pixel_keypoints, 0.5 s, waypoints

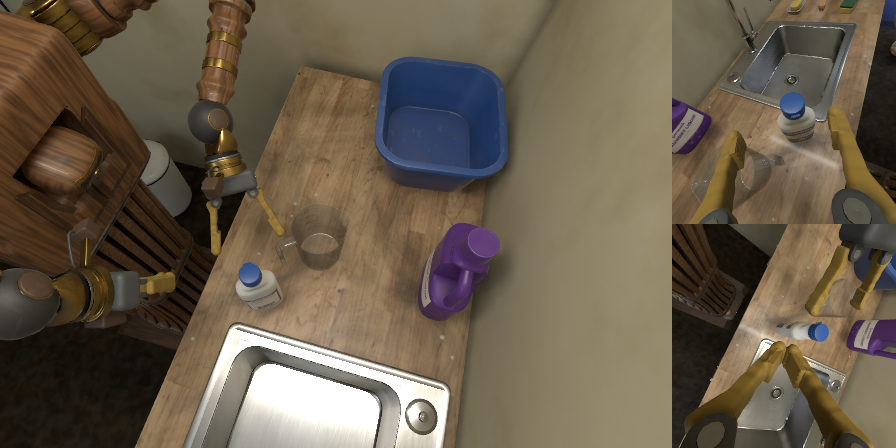R -272 92 586, 28 5 96, 96 -6 -28, 0. L -159 26 676, 23 93 28, -95 28 -16, 100. Camera 872, 2 -42 -91

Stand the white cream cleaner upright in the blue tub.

R259600500321586500332586500 L376436542372541545432505550
